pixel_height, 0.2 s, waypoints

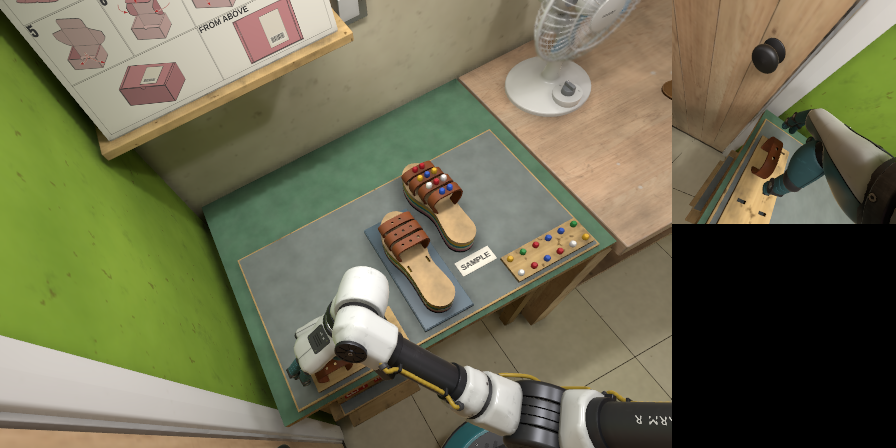R -150 786 137, 0 100 0, -90 0 -44, 88, tips 15 -5 124, 24 98 125, 6 98 125, -10 40 66, -21 39 59. Base. Camera 896, -15 87 47, 99 17 0

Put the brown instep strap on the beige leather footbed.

R330366079500500501500t500500500i500500500m500499500l500500500 B500499500
